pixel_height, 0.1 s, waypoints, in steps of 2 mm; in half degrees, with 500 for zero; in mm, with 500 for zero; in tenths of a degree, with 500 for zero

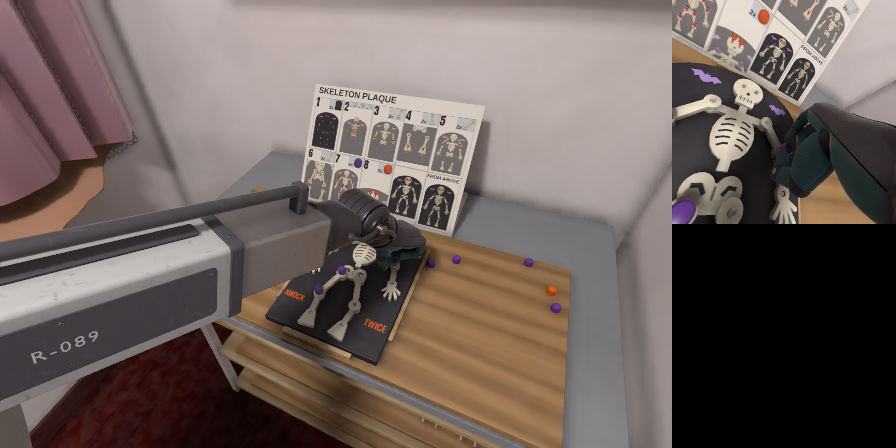R 87 571 526, 0 100 -1, 72 0 69, 0, tips 17 35 104, 18 63 105, 7 35 81, -8 30 74, -17 32 66. Base. Camera 1382, -4 66 75, 100 6 0

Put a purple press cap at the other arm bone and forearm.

R393262403500500501500t500502499i500499500m500500500r500500499l500500502 B500500500
